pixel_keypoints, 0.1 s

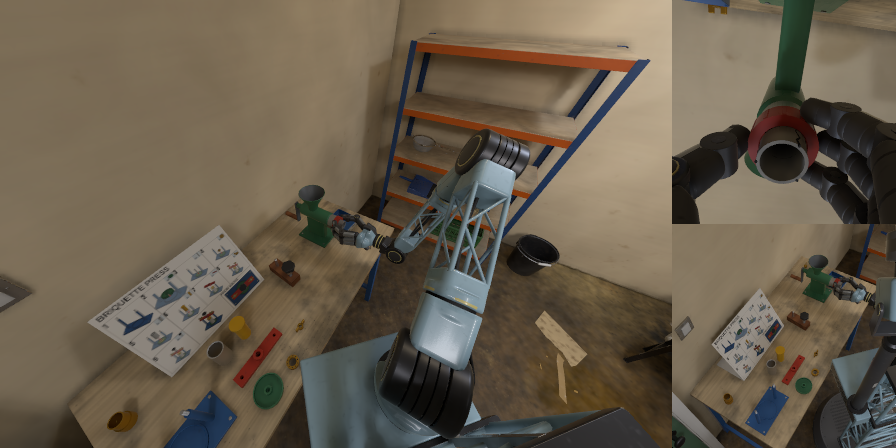R 17 0 1007, -84 -38 37, -53 66 -53, 55, tips 0 -41 176, 30 22 176, 0 38 179, -30 24 177. Camera 1694, 0 -69 -72

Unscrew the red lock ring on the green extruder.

R526514501507486492498511511t500500500i500501500m500501500r500501500
